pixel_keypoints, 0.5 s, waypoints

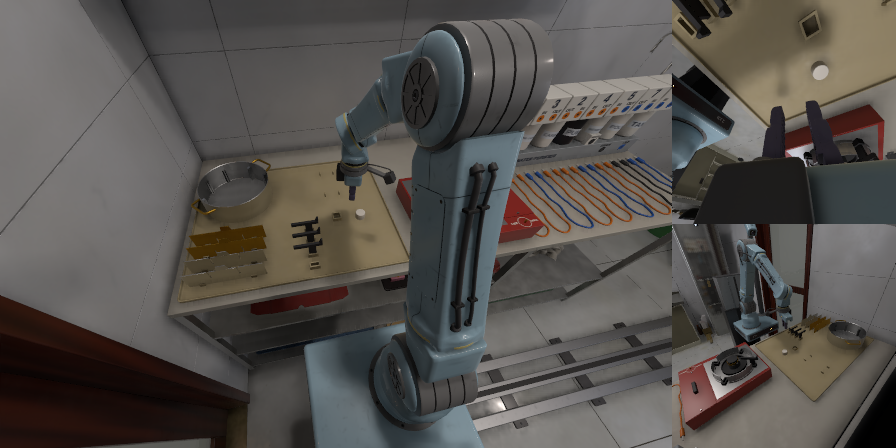R 45 -81 685, 0 64 77, 10 -77 63, 23. Base. Head -12 51. Camera 648, 0 -64 -77

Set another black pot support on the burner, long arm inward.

R476435490480494491479476492 B500500500
